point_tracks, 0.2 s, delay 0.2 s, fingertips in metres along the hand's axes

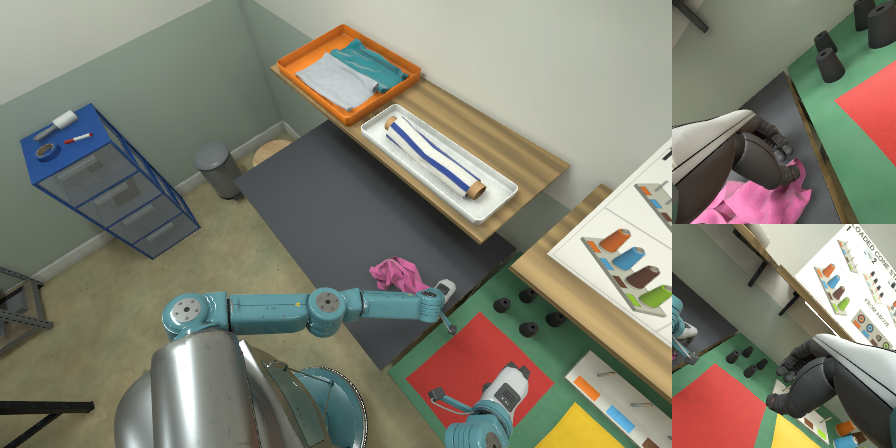R 350 334 673, 33 33 88, 73 -68 -2, 30, tips 15 25 124, 21 69 126, 4 69 125. L 347 246 1035, 14 49 86, -62 72 -31, 17, tips 15 -30 124, 21 -63 125, 4 -63 126. Base. Camera 1073, -13 -49 -86
0: (507.8, 387.0, 0.567)
1: (490.6, 387.4, 0.674)
2: (508.0, 371.8, 0.673)
3 thumb: (0.015, 0.025, 0.124)
4 index: (0.021, 0.069, 0.126)
5 middle: (0.004, 0.069, 0.125)
10: (446.7, 286.5, 0.932)
11: (437.9, 302.5, 1.030)
12: (443.8, 293.5, 1.041)
13 thumb: (0.015, -0.030, 0.124)
14 index: (0.021, -0.063, 0.125)
15 middle: (0.004, -0.063, 0.126)
base: (0.000, 0.000, 0.000)

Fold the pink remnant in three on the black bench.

0: (507.8, 386.7, 0.568)
1: (490.6, 387.2, 0.674)
2: (507.9, 371.7, 0.673)
3 thumb: (0.015, 0.024, 0.124)
10: (446.8, 285.5, 0.924)
11: (439.1, 299.9, 1.024)
12: (442.6, 294.5, 1.031)
13 thumb: (0.015, -0.038, 0.124)
14 index: (0.021, -0.055, 0.125)
15 middle: (0.004, -0.053, 0.125)
